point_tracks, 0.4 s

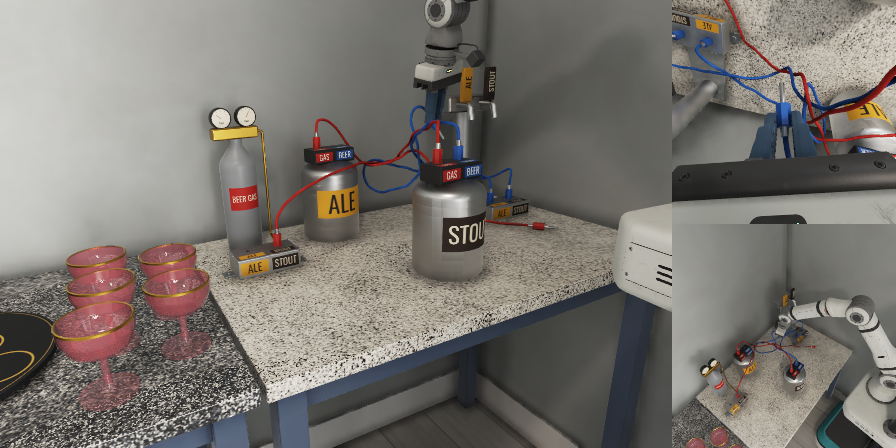R 217 -238 1041, -1 84 55, -71 38 -59, 16. Camera 375, -4 -95 -31
0: (439.2, 61.2, 0.975)
1: (436.9, 114.5, 1.051)
2: (427.4, 118.4, 1.030)

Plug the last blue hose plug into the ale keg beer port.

0: (407.0, 51.2, 0.950)
1: (396.0, 101.2, 1.041)
2: (389.1, 103.0, 1.031)
